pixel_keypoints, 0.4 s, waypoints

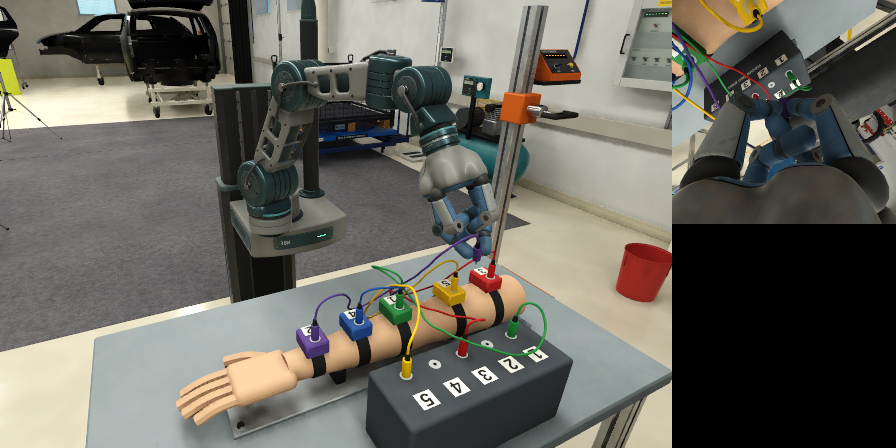R 216 36 637, 31 95 -3, 56 -21 -80, 0, tips 0 -16 156, 18 0 159, 0 -16 128, 24 0 97. Base. Camera 552, 1 -91 -42

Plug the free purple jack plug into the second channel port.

R620488496646601450659595458t500513493i484500493m500498499r500500502
